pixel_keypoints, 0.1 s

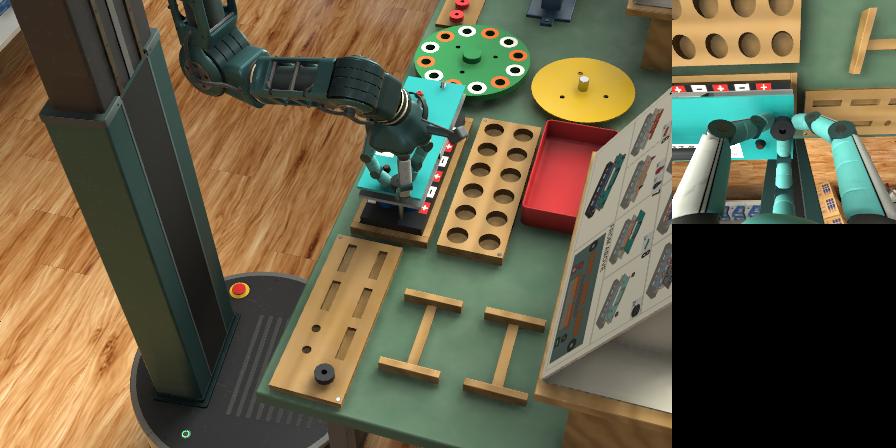R 98 -67 1400, 7 67 74, -78 50 -38, 24, tips 0 -22 152, 17 10 152, -17 10 153. Base. Camera 1114, -8 -67 -74

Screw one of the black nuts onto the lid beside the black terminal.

R560347500570430495553436505t500517492i480489488m521488486 B500500500
